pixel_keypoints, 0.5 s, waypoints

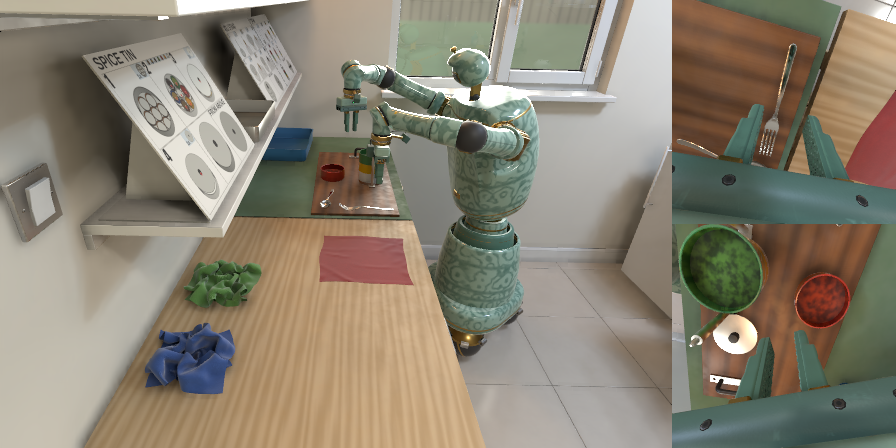R 59 -379 1687, -2 88 47, -91 18 -37, 22. L 145 -159 1454, -2 88 48, 2 48 -88, 40. Base. Camera 676, 2 -88 -47

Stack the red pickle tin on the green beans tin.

R507359544509400544501403542
